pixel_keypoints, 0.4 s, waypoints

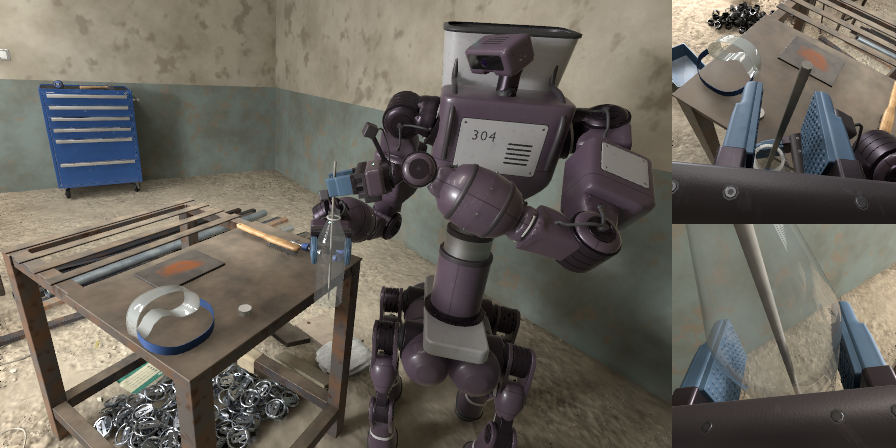R -11 69 880, 4 57 -82, -100 -4 -8, 63. L -3 -83 826, -97 15 19, 13 -37 92, 31. Camera 577, 7 -92 -38

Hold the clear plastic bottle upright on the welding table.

R493499500512545500478543500 L562423496507432505504445487
